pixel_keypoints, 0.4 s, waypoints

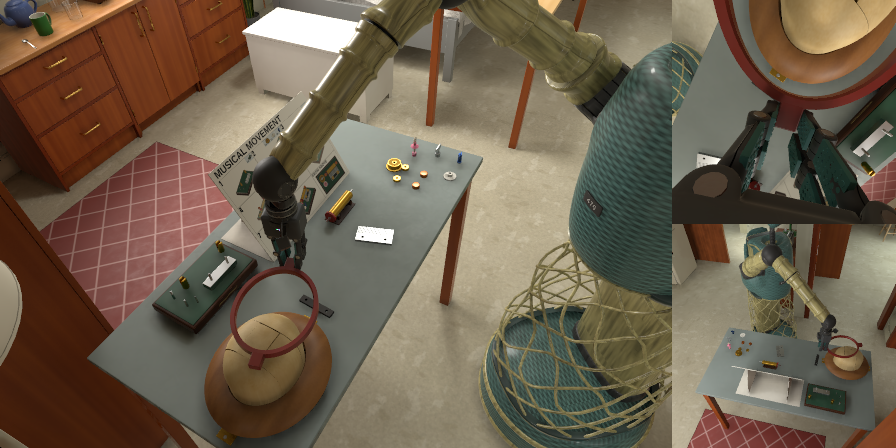R -98 72 1095, 7 68 73, -97 -11 20, 23. Camera 1838, -7 -69 -72

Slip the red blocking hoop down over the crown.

R448538468462595469451587472
